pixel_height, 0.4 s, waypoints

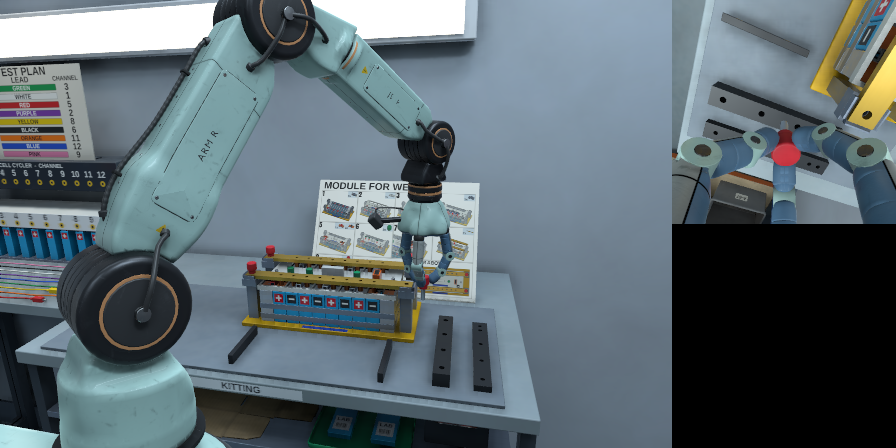R 151 356 840, 0 100 0, 38 1 93, 15, tips 0 -13 146, 13 8 146, -15 9 146. Base. Camera 526, -1 28 96, 100 3 0

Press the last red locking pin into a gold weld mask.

R407255186499500501499t500524485i471483478m528483479 B500500500
